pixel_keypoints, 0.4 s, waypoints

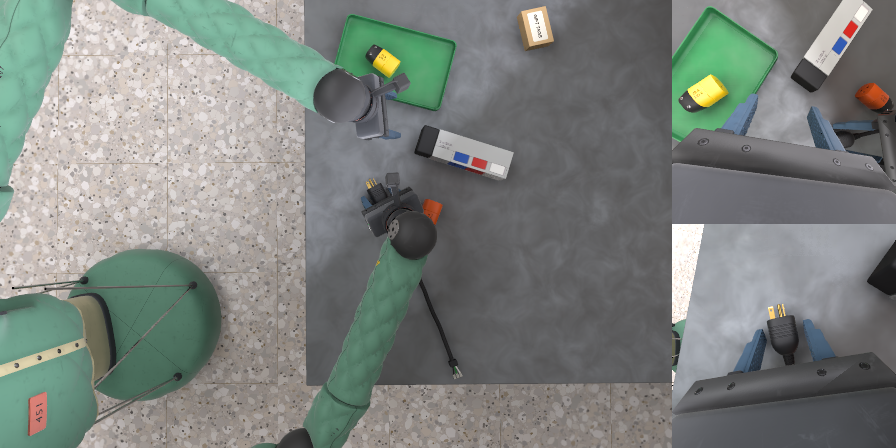R 92 -62 1154, -23 -40 89, 89 -46 2, 53. L 113 -219 1071, 52 -2 86, 10 99 -3, 70. Camera 2030, 0 -3 -100

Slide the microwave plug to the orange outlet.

R559489500532463500550449500 L527322500
